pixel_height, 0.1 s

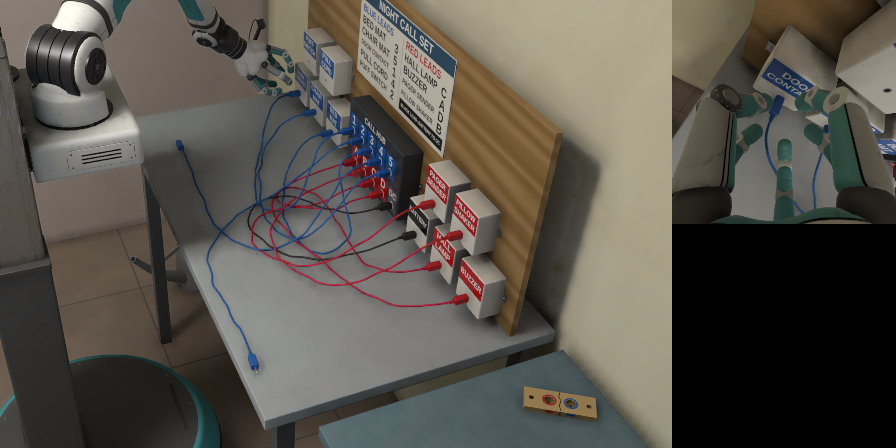R -93 1096 2085, 71 65 27, 15 23 -96, 49, tips 0 -33 146, 31 -10 146, 19 26 146, -18 27 146, -32 -11 146. Base. Camera 1201, 3 60 80, 100 -5 0

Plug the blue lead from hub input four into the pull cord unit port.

R271074120497491504501t500499500i500499500m500500500r500500500l500500500 B500500500
